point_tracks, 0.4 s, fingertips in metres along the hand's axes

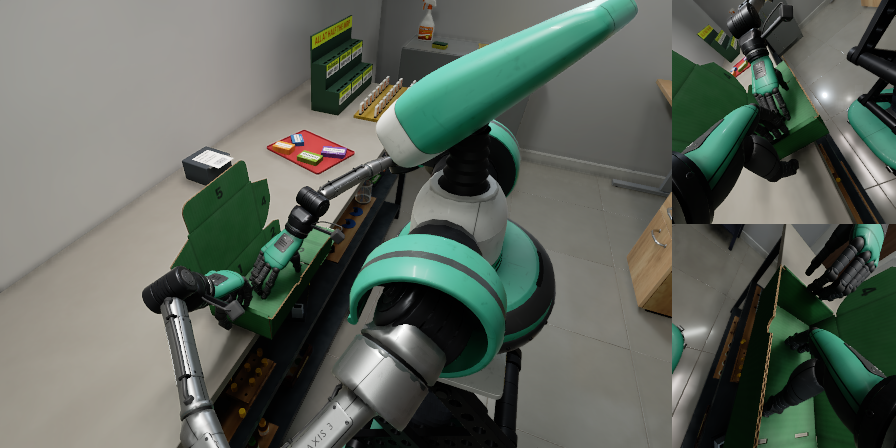R -138 142 973, -13 72 69, -66 45 -60, 96, tips 15 -12 123, 20 107 124, 4 105 125, -12 106 122, -28 104 102. L -207 184 807, 0 73 68, -37 63 -68, 44, tips 15 -17 124, 21 -77 125, 5 -75 123, -12 -78 122, -27 -79 110. Base. Camera 1594, 3 -77 -63
0: (282.1, 247.6, 0.891)
1: (296.8, 267.6, 1.008)
2: (262.4, 292.7, 0.939)
3 thumb: (0.015, -0.012, 0.123)
4 index: (0.020, 0.107, 0.124)
5 middle: (0.004, 0.105, 0.125)
6 ring: (-0.012, 0.106, 0.122)
7 little: (-0.028, 0.104, 0.102)
10: (224.5, 274.3, 0.725)
11: (226.7, 323.9, 0.785)
12: (243.6, 299.6, 0.828)
13 thumb: (0.015, -0.017, 0.124)
14 index: (0.021, -0.077, 0.125)
15 middle: (0.005, -0.075, 0.123)
16 ring: (-0.012, -0.078, 0.122)
17 little: (-0.027, -0.079, 0.110)
base: (0.000, 0.000, 0.000)

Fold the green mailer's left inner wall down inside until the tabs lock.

0: (280.6, 250.8, 0.896)
1: (296.9, 269.3, 1.013)
2: (263.0, 295.5, 0.946)
3 thumb: (0.015, -0.013, 0.122)
4 index: (0.020, 0.106, 0.124)
5 middle: (0.005, 0.110, 0.127)
6 ring: (-0.012, 0.107, 0.122)
10: (224.2, 281.6, 0.736)
11: (226.3, 330.7, 0.794)
12: (243.3, 306.3, 0.839)
14 index: (0.021, -0.077, 0.126)
15 middle: (0.004, -0.075, 0.126)
16 ring: (-0.012, -0.077, 0.122)
